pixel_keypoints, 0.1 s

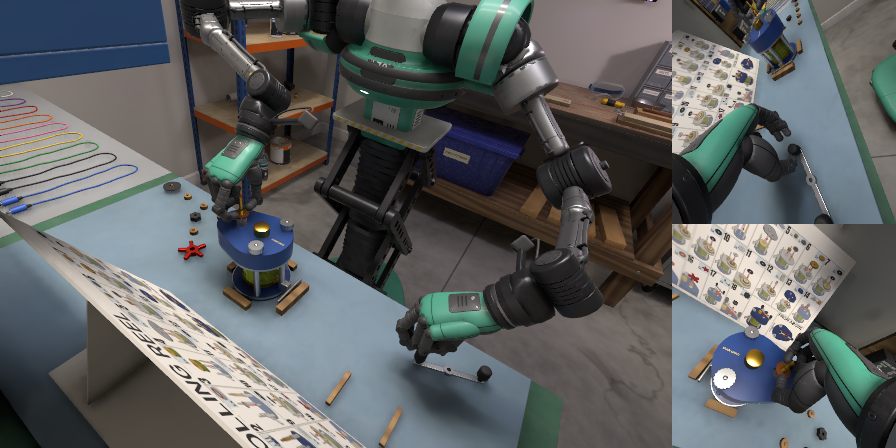R -170 -13 608, -4 85 53, -56 42 -72, 10, tips 18 29 107, 18 63 108, 7 43 69, -10 41 61, -21 40 55. L 145 189 538, -15 80 58, 96 26 -12, 32, tips 15 -23 124, 24 -70 125, 6 -70 125, -10 -40 66, -21 -39 60. Base. Camera 525, 12 -79 -60

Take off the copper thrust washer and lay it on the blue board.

R397389496410482493399490499t500501500i500498499m500500500r500500500l500500500 L616599500605683501576669500t500500500i500501500m500499500r500500499l500500500 B500500500
